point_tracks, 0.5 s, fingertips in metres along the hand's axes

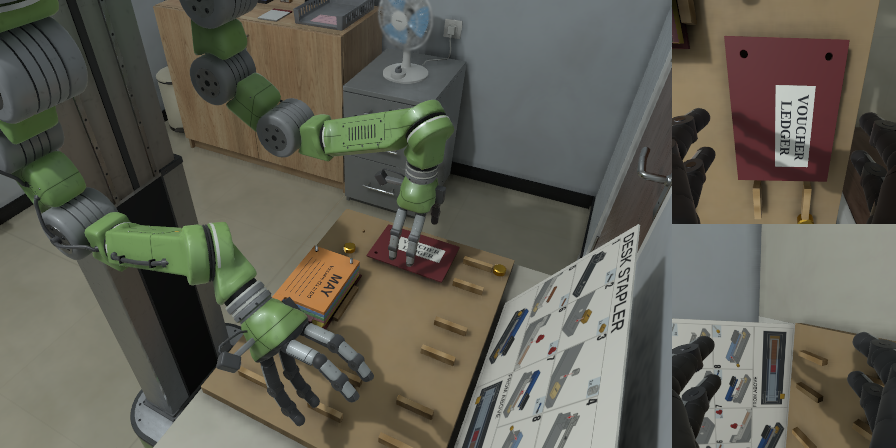R -10 229 660, 65 76 -4, -54 50 68, 114, tips 18 -65 147, 18 65 147, -18 65 147, -18 -65 146. L 162 24 1017, 2 76 65, 48 -58 66, 123, tips 18 70 147, 18 -69 147, -18 -70 147, -18 69 147. Base. Camera 1619, -3 -76 -64
0: (269.4, 325.9, 0.665)
1: (355.9, 380.5, 0.614)
2: (302.8, 406.8, 0.706)
3 thumb: (0.018, -0.065, 0.147)
4 index: (0.018, 0.065, 0.147)
5 middle: (-0.018, 0.065, 0.147)
6 ring: (-0.018, -0.065, 0.146)
10: (418.8, 187.5, 0.939)
11: (426.1, 215.0, 1.064)
12: (400.2, 256.2, 0.969)
13 thumb: (0.018, 0.070, 0.147)
14 index: (0.018, -0.069, 0.147)
15 middle: (-0.018, -0.070, 0.147)
16 ring: (-0.018, 0.069, 0.147)
base: (0.000, 0.000, 0.000)

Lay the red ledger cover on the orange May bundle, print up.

0: (269.4, 325.9, 0.665)
1: (355.9, 380.5, 0.614)
2: (302.9, 406.7, 0.706)
3 thumb: (0.018, -0.066, 0.147)
4 index: (0.018, 0.064, 0.147)
6 ring: (-0.018, -0.066, 0.146)
10: (417.4, 197.5, 0.955)
11: (425.4, 223.7, 1.080)
12: (399.8, 265.0, 0.985)
14 index: (0.018, -0.069, 0.146)
16 ring: (-0.018, 0.070, 0.147)
